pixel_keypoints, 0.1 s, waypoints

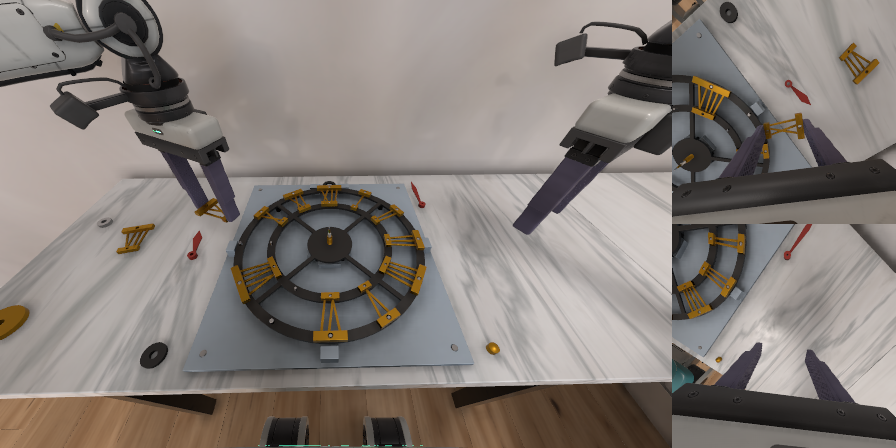R 319 -17 348, 0 70 72, 85 -37 36, 77. L -224 -32 418, -1 69 72, -90 -31 29, 67. Base. Head 0 46. Camera 355, 0 -70 -72

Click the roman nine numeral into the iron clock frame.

R770369497686499498718466499 L379408428385496418427500468 B500500500 E496498
